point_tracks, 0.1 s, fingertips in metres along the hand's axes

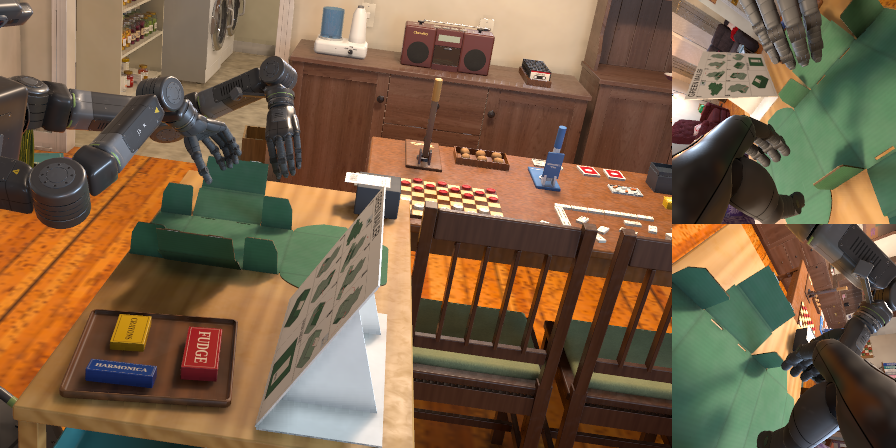R -254 -113 1810, 38 89 26, 26 -37 89, 77, tips 15 1 124, 21 93 125, 4 92 125, -12 93 122, -27 94 107. L -122 -126 1939, 16 93 33, 5 -34 94, 45, tips 15 -17 124, 21 -77 125, 4 -77 125, -12 -78 122, -28 -80 109. Base. Camera 779, 12 -92 -38
0: (191.1, 117.6, 1.779)
1: (206.3, 177.0, 1.767)
2: (223.7, 162.6, 1.853)
3 thumb: (0.015, 0.001, 0.124)
4 index: (0.021, 0.093, 0.125)
5 middle: (0.004, 0.092, 0.125)
6 ring: (-0.012, 0.093, 0.122)
7 little: (-0.027, 0.094, 0.107)
10: (271.6, 116.1, 1.899)
11: (282.6, 163.6, 1.969)
12: (279.6, 171.6, 1.908)
13 thumb: (0.015, -0.017, 0.124)
14 index: (0.021, -0.077, 0.125)
15 middle: (0.004, -0.077, 0.125)
16 ring: (-0.012, -0.078, 0.122)
17 little: (-0.028, -0.080, 0.109)
base: (0.000, 0.000, 0.000)

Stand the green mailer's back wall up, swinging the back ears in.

0: (191.6, 118.5, 1.776)
1: (206.8, 178.0, 1.764)
2: (224.3, 163.6, 1.850)
5 middle: (0.004, 0.093, 0.125)
10: (272.0, 116.8, 1.896)
11: (283.1, 164.4, 1.966)
12: (280.0, 172.4, 1.904)
